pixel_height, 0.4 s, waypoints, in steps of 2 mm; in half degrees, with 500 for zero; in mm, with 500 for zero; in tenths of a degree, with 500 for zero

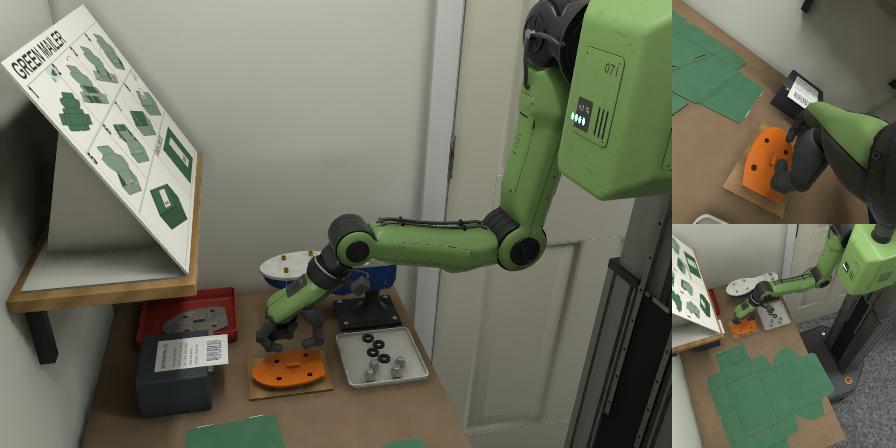R -74 660 797, 1 100 -1, -98 0 -17, 18, tips 17 23 107, 17 70 108, 7 44 74, -10 40 66. Base. Camera 1494, 0 46 89, 100 0 0

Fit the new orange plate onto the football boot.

R291367399500500500501t499500500m500500500r500500500 B500500500
